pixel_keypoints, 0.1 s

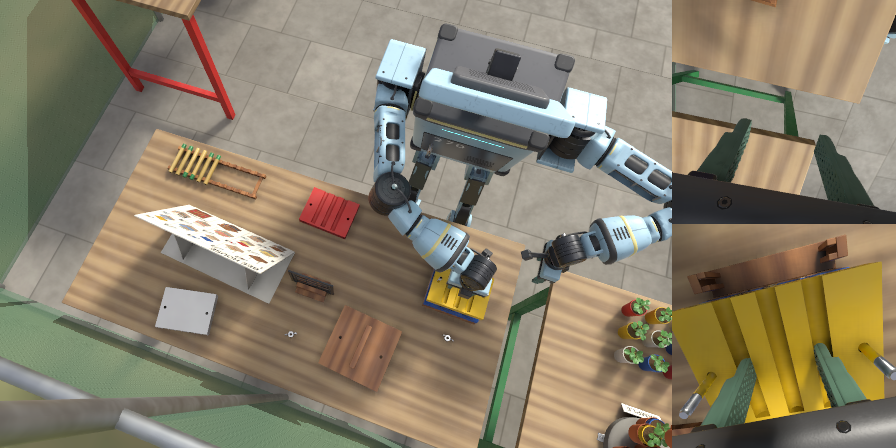R 377 194 1420, 3 33 94, 93 33 -15, 56. L 619 140 1443, 2 34 94, 34 -89 31, 62. Base. Camera 1540, -3 -33 -94

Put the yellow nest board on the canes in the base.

R631585518611592516632603517 L716551500 B500500500
